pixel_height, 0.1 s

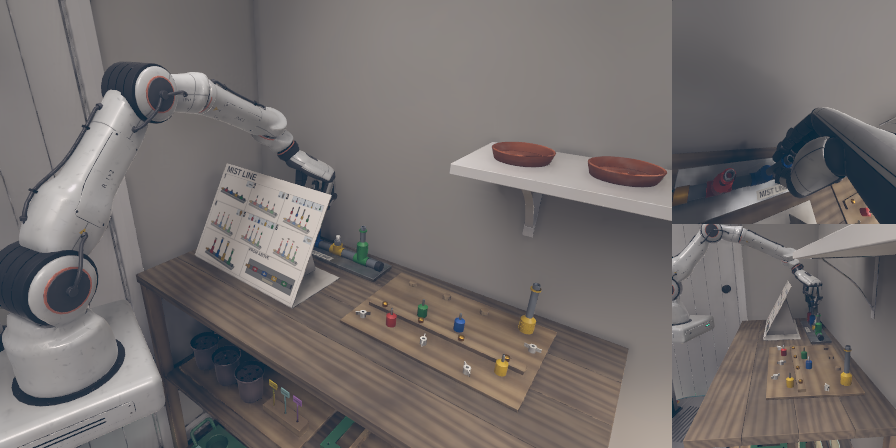R -57 490 1201, -1 100 2, 96 0 26, 5, tips 20 52 176, 33 78 178, 9 78 178, -15 60 80, -31 59 72. Base. Camera 639, 1 41 91, 100 -2 0

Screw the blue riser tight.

R314206148498540500495t503511497i499495498m499494497r500500500l501500500 B500500500
